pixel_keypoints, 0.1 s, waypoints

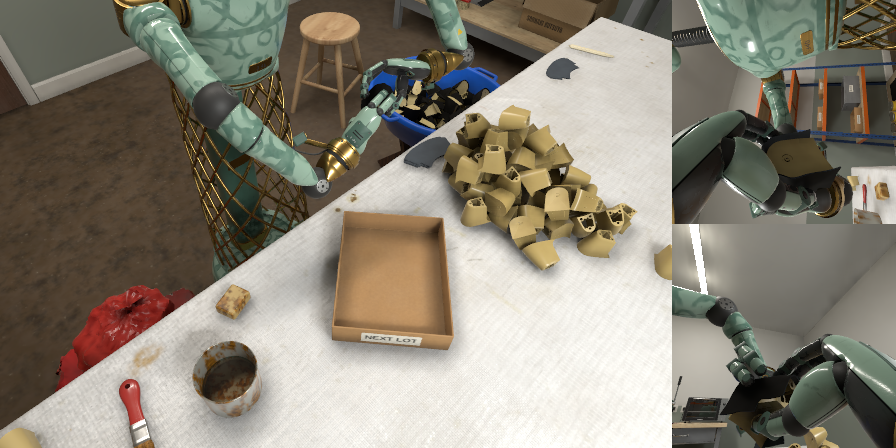R 83 -230 841, 42 -61 67, 55 -42 -72, 38, tips 12 6 104, 18 57 106, 3 56 105. L 79 -236 852, -50 86 -10, 80 50 32, 46, tips 13 -8 105, 18 -67 106, 3 -67 106. Camera 716, 0 -65 -76

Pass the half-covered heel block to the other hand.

R518362500535328494550308506t500508500i500494499m500497499 L569239499557336505521295496t499509500i500487500m500487500
